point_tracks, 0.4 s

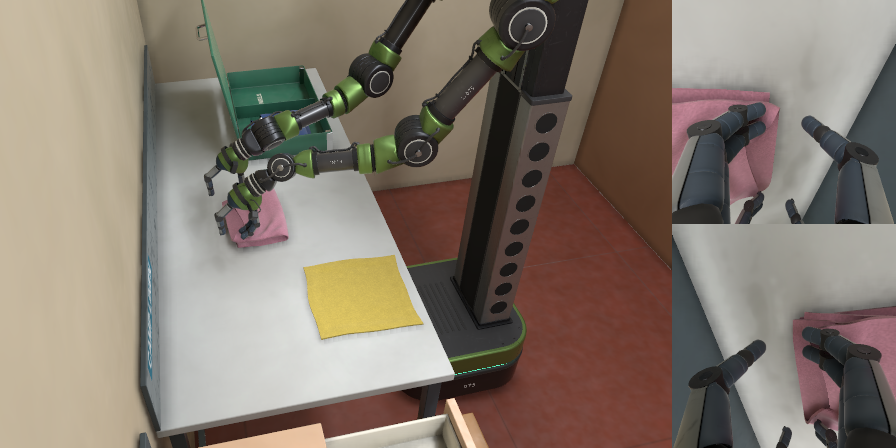R -333 -90 1796, -36 76 53, 91 15 39, 40, tips 0 -29 146, 12 28 146, -12 28 146. L -278 19 1670, -36 76 54, -88 -8 -46, 39, tips 0 28 146, 12 -28 147, -12 -28 147. Base. Camera 1953, 1 -76 -65
0: (232.2, 158.3, 1.732)
1: (210.8, 190.2, 1.784)
2: (230.9, 193.8, 1.807)
3: (0.000, -0.029, 0.146)
4: (0.012, 0.028, 0.146)
5: (-0.012, 0.028, 0.146)
10: (244.7, 195.0, 1.606)
11: (221.9, 229.0, 1.657)
12: (242.9, 230.7, 1.684)
13: (0.000, 0.028, 0.146)
14: (0.012, -0.028, 0.147)
15: (-0.012, -0.028, 0.147)
base: (0.000, 0.000, 0.000)

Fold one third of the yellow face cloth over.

0: (229.6, 148.7, 1.710)
1: (210.7, 182.3, 1.766)
2: (231.3, 184.9, 1.788)
10: (241.8, 185.3, 1.583)
11: (221.6, 221.0, 1.638)
12: (243.2, 221.7, 1.664)
13: (0.000, 0.029, 0.146)
15: (-0.012, -0.027, 0.147)
